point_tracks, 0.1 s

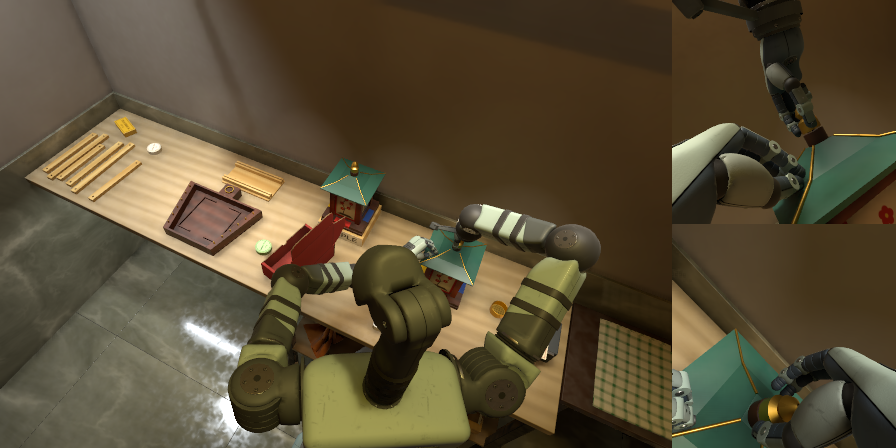R 364 51 1201, -6 63 77, 50 -65 57, 31, tips 12 18 104, 20 61 105, 5 61 105, -9 34 55. L 296 87 1227, 75 22 62, -43 88 20, 0, tips 14 -38 104, 21 -44 105, 6 -41 106, -8 -35 51. Base. Camera 1204, 3 -61 -79
0: (469.4, 214.1, 1.108)
1: (453.9, 246.0, 1.186)
2: (459.5, 234.5, 1.215)
3: (0.012, 0.018, 0.104)
4: (0.020, 0.061, 0.105)
5: (0.005, 0.061, 0.105)
6: (-0.009, 0.034, 0.055)
10: (406.7, 244.1, 1.152)
11: (430.1, 254.4, 1.229)
12: (433.3, 248.7, 1.225)
13: (0.014, -0.038, 0.104)
14: (0.021, -0.044, 0.105)
15: (0.006, -0.041, 0.106)
16: (-0.008, -0.035, 0.051)
base: (0.000, 0.000, 0.000)

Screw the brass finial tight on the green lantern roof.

0: (469.9, 214.1, 1.108)
1: (457.6, 246.9, 1.185)
2: (456.4, 233.4, 1.217)
3: (0.012, 0.017, 0.105)
5: (0.005, 0.062, 0.105)
10: (406.9, 244.7, 1.154)
11: (430.1, 255.2, 1.231)
12: (433.2, 249.5, 1.228)
13: (0.014, -0.043, 0.102)
14: (0.019, -0.040, 0.104)
15: (0.005, -0.034, 0.103)
